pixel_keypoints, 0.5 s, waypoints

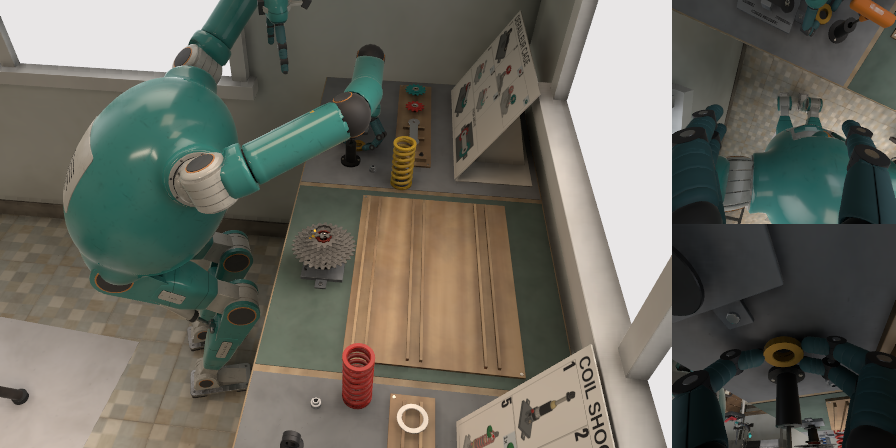R 58 -204 1584, -12 90 42, 93 25 -28, 35, tips 0 -28 130, 12 25 131, -12 23 131. L -137 -420 1444, 0 72 70, 22 68 -70, 126, tips 0 75 145, 12 -74 147, -12 -74 147. Base. Camera 958, 0 -72 -70

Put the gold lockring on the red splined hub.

R538313509524377507537381510t500506498i500496499m500497498 L440172500 B500500500
